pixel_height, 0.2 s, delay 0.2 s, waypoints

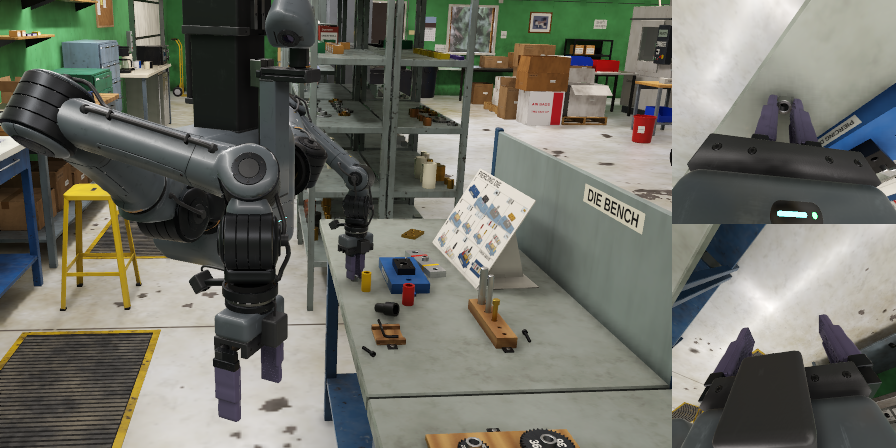R -99 468 772, 0 100 0, -42 0 -91, 94. L 73 709 1821, 0 100 0, 81 0 58, 20. Base. Camera 730, 1 29 96, 100 -3 0

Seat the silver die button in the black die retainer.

L354272025500500500480 B500500500
